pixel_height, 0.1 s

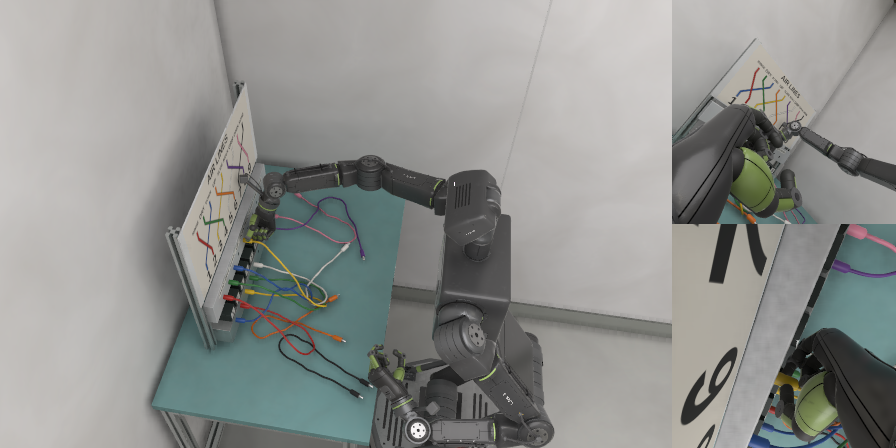R -307 1574 1237, -50 49 -71, 10 85 52, 0, tips 13 37 105, 18 60 109, 6 45 62, -10 43 56, -22 42 50. L 114 1496 826, 10 -9 99, 87 49 -4, 17, tips 17 -25 106, 17 -69 108, 6 -44 75, -10 -40 66, -21 -39 59. Base. Camera 1746, -1 77 64, 100 2 0

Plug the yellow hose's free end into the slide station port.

R242240180508500501499t508523482i507472479m500499501r500500500l501500500 L387345250500500500501t500500500i500500500m500500500l500500499 B500500500
